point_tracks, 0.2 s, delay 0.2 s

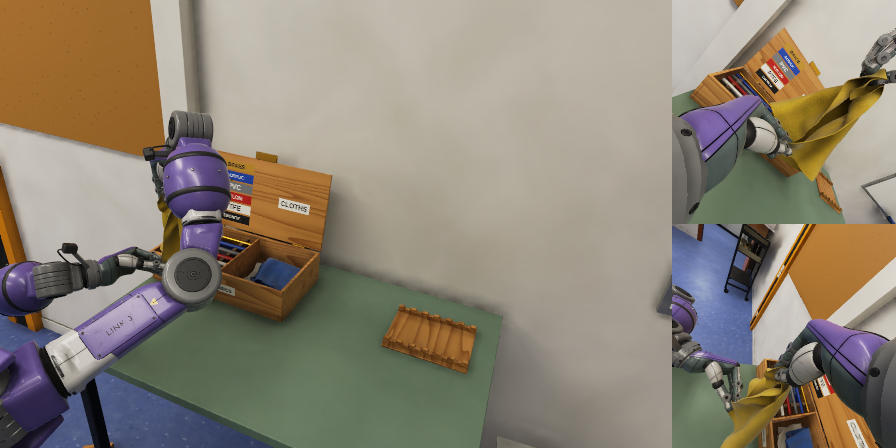R -380 -64 1038, -15 83 54, -63 -50 59, 0, tips 15 39 125, 21 52 126, 4 50 126, -13 48 122. L -399 94 1083, 99 15 6, 0 38 -92, 0, tips 14 -42 126, 21 -52 126, 3 -50 126, -13 -48 122. Base. Camera 787, 6 -89 -46
0: (161.3, 144.4, 0.973)
1: (165.8, 196.1, 1.032)
2: (162.1, 192.0, 1.043)
3: (0.015, 0.039, 0.125)
4: (0.021, 0.052, 0.126)
5: (0.004, 0.050, 0.126)
6: (-0.013, 0.048, 0.122)
10: (110.3, 255.9, 1.076)
11: (161.5, 265.5, 1.074)
12: (164.4, 261.5, 1.092)
13: (0.014, -0.042, 0.126)
14: (0.021, -0.052, 0.126)
15: (0.003, -0.050, 0.126)
16: (-0.013, -0.048, 0.122)
base: (0.000, 0.000, 0.000)

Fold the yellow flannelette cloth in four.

0: (165.8, 145.9, 0.963)
1: (170.5, 198.0, 1.023)
2: (168.3, 193.5, 1.037)
3: (0.016, 0.051, 0.120)
4: (0.020, 0.044, 0.123)
5: (0.005, 0.046, 0.123)
10: (105.0, 237.3, 1.072)
11: (154.5, 256.9, 1.078)
12: (157.8, 252.9, 1.096)
13: (0.017, -0.059, 0.120)
14: (0.020, -0.041, 0.121)
15: (0.004, -0.044, 0.123)
